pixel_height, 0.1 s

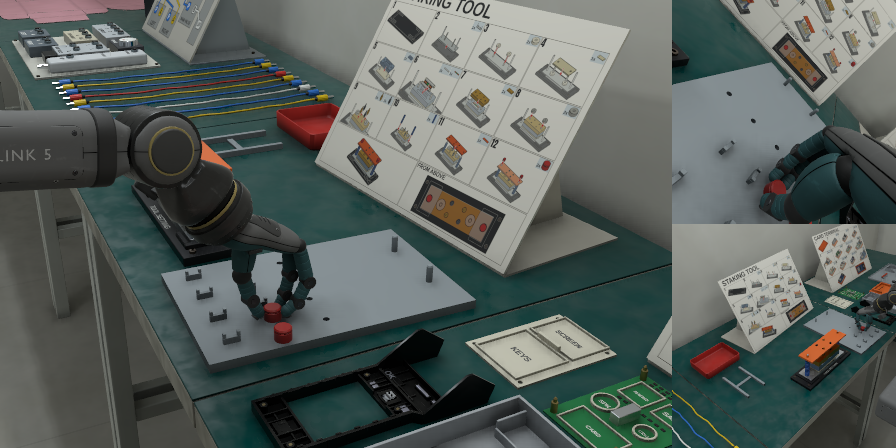R -61 410 686, 0 100 0, 89 0 45, 13, tips 13 25 104, 18 50 106, 4 52 105. Base. Camera 434, 0 42 91, 100 -1 0

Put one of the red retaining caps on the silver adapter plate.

R271304024500500500487t500503499i500498499m500500499 B500500500
